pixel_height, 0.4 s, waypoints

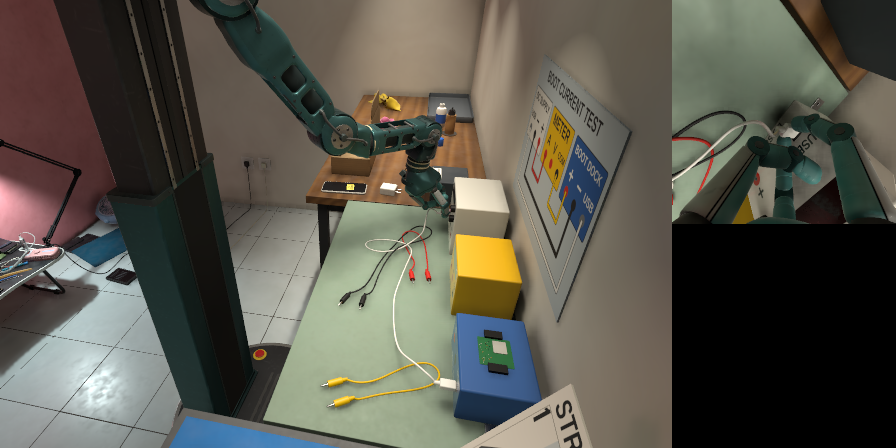R 282 586 970, 54 84 -5, 83 -55 -9, 25, tips 0 29 107, 16 9 152, -12 7 150. Base. Camera 629, -1 54 84, 100 2 0

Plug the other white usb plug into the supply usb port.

R439212043500500500501t500500500i506504500m493504499 B500500500
